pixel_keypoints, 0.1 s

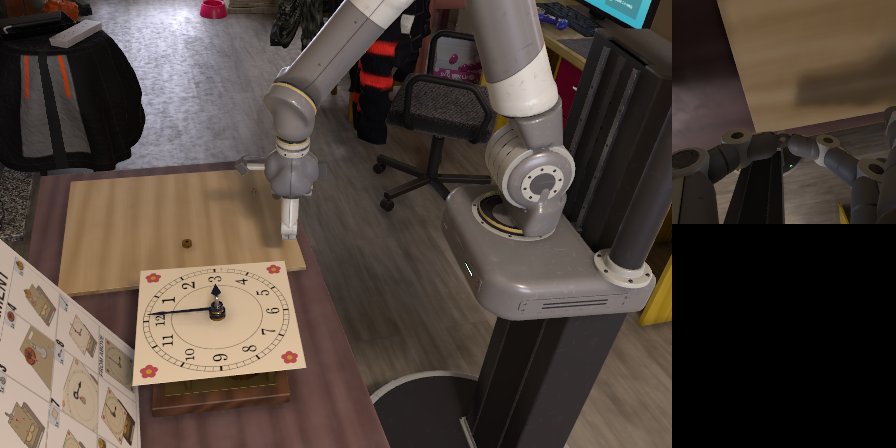R -91 4 1240, -8 78 62, -2 -62 78, 9, tips 0 -18 158, 30 107 170, 0 14 160, -30 111 168. Base. Camera 1640, 7 -80 -59

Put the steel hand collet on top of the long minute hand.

R449420463448503468446494463t500503499i500500500m500496498r500502499 B500500500
